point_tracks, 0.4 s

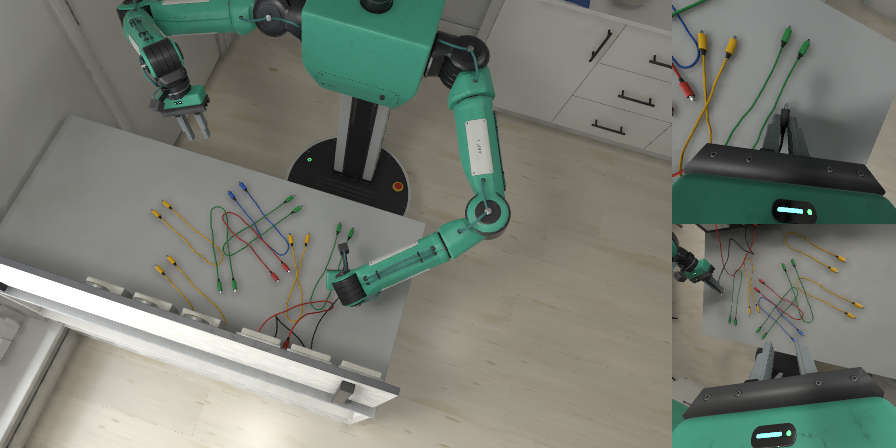R -346 -227 1295, 20 69 69, -98 9 19, 31. L 26 143 1470, -4 -7 100, 100 4 4, 12. Base. Camera 1468, 6 -39 -92
0: (177.8, 91.4, 1.212)
1: (206.9, 131.6, 1.290)
2: (188.1, 134.2, 1.299)
10: (346.6, 280.5, 1.350)
11: (349.6, 273.1, 1.471)
12: (338.5, 272.7, 1.469)
base: (0.000, 0.000, 0.000)

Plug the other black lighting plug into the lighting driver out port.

0: (177.9, 91.4, 1.212)
1: (207.0, 131.6, 1.290)
2: (188.1, 134.2, 1.299)
10: (366.3, 283.2, 1.332)
11: (355.8, 275.8, 1.451)
12: (349.6, 279.0, 1.446)
